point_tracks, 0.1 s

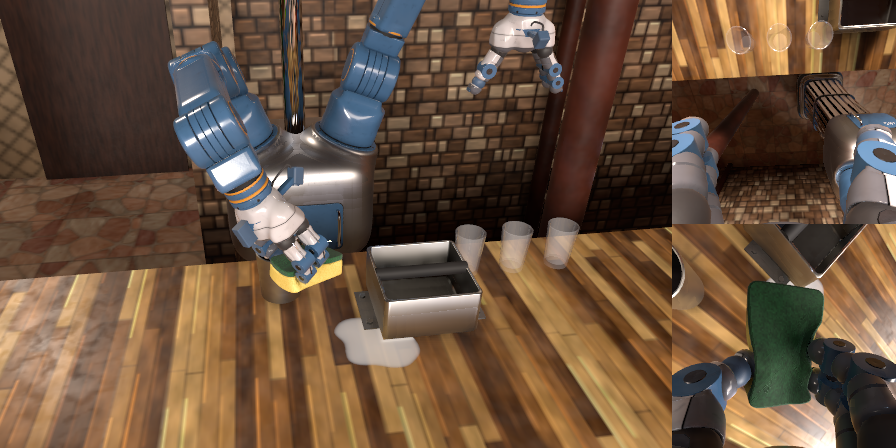R -60 50 815, 41 74 52, 71 10 -70, 37, tips 0 -31 116, 16 28 117, -15 30 118. L 316 -252 1019, 0 86 52, -99 7 -12, 115, tips 0 72 116, 15 -71 117, -15 -71 117. Camera 640, 0 -86 -51
0: (250.6, 192.9, 0.752)
1: (279.4, 255.5, 0.835)
2: (306.0, 261.2, 0.795)
3: (0.000, -0.031, 0.116)
4: (0.016, 0.028, 0.117)
5: (-0.015, 0.030, 0.118)
10: (525.5, 9.0, 0.957)
11: (477.4, 81.9, 1.011)
12: (550.0, 78.6, 1.027)
13: (0.000, 0.072, 0.116)
14: (0.015, -0.071, 0.117)
15: (-0.015, -0.071, 0.117)

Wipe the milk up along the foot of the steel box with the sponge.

0: (292.2, 203.6, 0.759)
1: (322.5, 270.2, 0.828)
2: (339.0, 277.0, 0.792)
3: (0.000, -0.027, 0.115)
4: (0.016, 0.025, 0.116)
5: (-0.015, 0.026, 0.117)
10: (525.8, 9.2, 0.957)
11: (477.6, 82.1, 1.010)
12: (550.2, 78.8, 1.027)
